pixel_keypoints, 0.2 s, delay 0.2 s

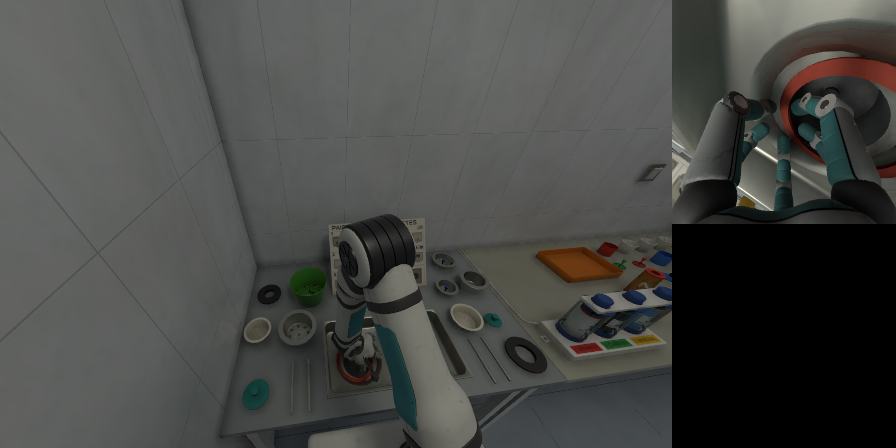R 111 470 834, 32 55 77, -86 -16 48, 39, tips 0 -28 146, 27 -8 147, 16 22 146, -16 22 147, -26 -9 147. Base. Camera 1648, 0 -82 -57

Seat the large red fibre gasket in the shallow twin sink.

R521681504535691507523682500t500503500i497501500m498498500r502497500l503501500 B500500500
